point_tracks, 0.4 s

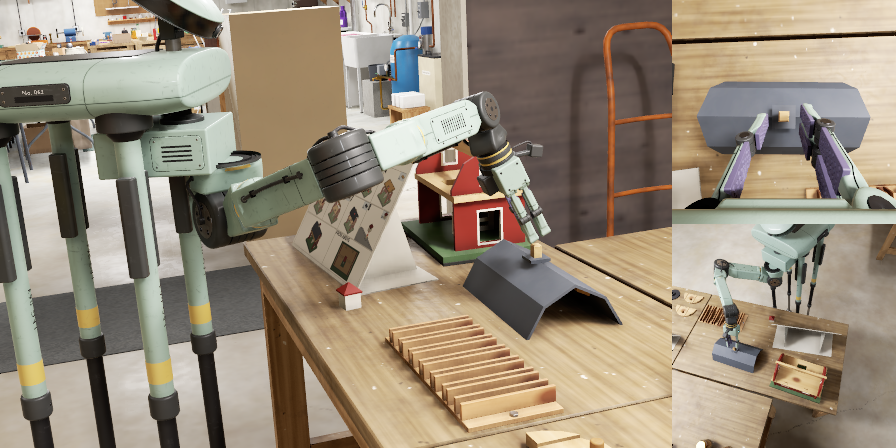R 365 4 1631, 47 82 32, 23 24 -94, 40. Base. Camera 614, -7 -96 -26
0: (502.7, 171.8, 1.592)
1: (522.1, 221.4, 1.660)
2: (536.1, 229.2, 1.603)
base: (0.000, 0.000, 0.000)

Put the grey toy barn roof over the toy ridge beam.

0: (506.8, 188.6, 1.603)
1: (525.8, 237.3, 1.670)
2: (539.9, 245.6, 1.613)
